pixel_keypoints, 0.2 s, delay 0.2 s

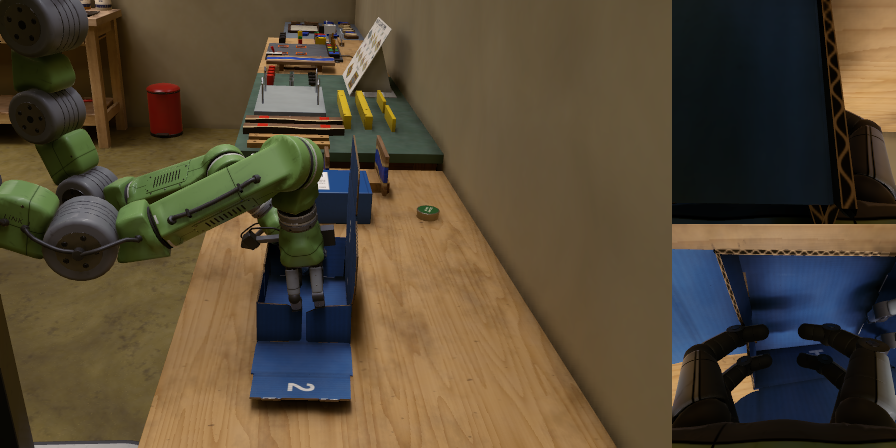R -45 119 1016, 8 82 57, -5 -57 82, 28, tips 18 -22 131, 18 22 131, -18 22 131, -18 -22 131. L -31 70 1192, 67 67 32, -2 -41 91, 21, tips 19 18 129, 18 -19 128, -18 -12 127, -18 17 128. Base. Camera 603, 4 -91 -42

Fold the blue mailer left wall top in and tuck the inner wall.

R463529502470630503470597506t500498501i500500500m500500500r500498502 L442494504484551498483560510t500494498i500512496m500506497r500487494 B500500500
